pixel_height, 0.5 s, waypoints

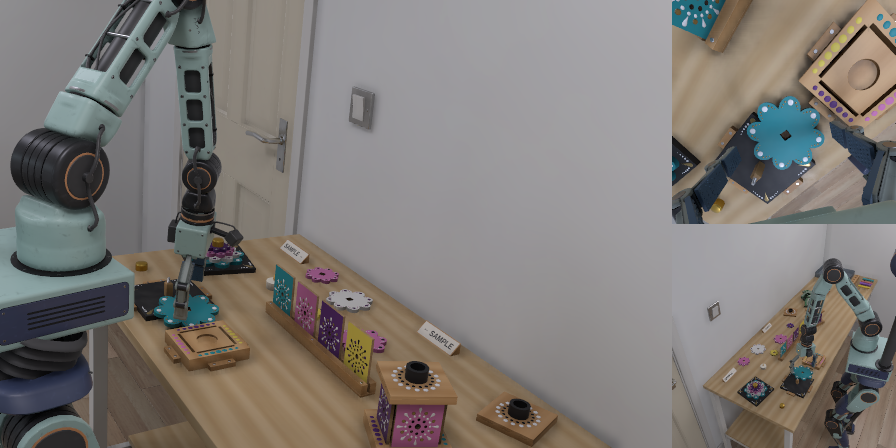R -228 680 1419, -7 99 12, -4 12 -99, 138. Base. Camera 723, 3 33 94, 99 -10 0

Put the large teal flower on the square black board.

R186307020
